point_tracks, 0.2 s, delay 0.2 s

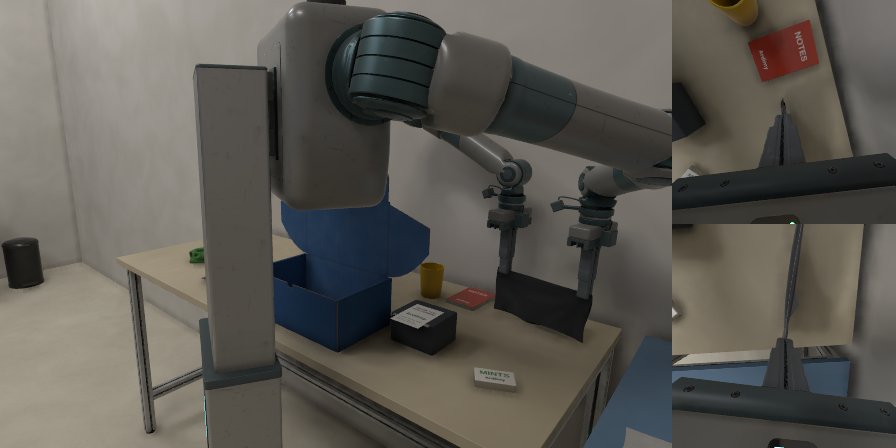R 581 160 1041, -1 97 23, 82 -12 55, 2. L 460 120 1210, 0 97 23, 82 -13 56, 2. Base. Camera 528, 0 -97 -23
0: (590.6, 241.9, 1.013)
1: (581.1, 292.3, 1.035)
2: (586.0, 290.4, 1.047)
10: (508.3, 224.2, 1.183)
11: (506.7, 266.4, 1.216)
12: (501.8, 267.9, 1.204)
base: (0.000, 0.000, 0.000)

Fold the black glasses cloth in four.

0: (590.6, 241.9, 1.013)
1: (581.2, 292.4, 1.035)
2: (585.9, 290.5, 1.046)
10: (508.3, 224.3, 1.183)
11: (506.7, 266.5, 1.216)
12: (501.8, 267.9, 1.204)
